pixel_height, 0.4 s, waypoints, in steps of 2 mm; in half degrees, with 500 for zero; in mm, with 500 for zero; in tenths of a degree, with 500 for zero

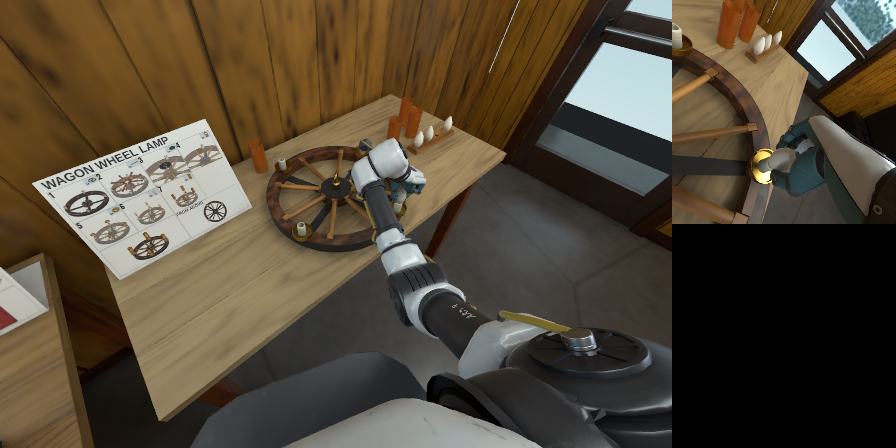R 196 593 580, 1 100 -2, 78 1 62, 26, tips 15 25 124, 24 66 125, 6 66 125, -10 41 58, -22 41 53. Base. Camera 1503, 0 78 62, 100 0 0

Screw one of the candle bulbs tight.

R400194455501578497485t501517496i498490497m500491497r500500499l500501498 B500500500
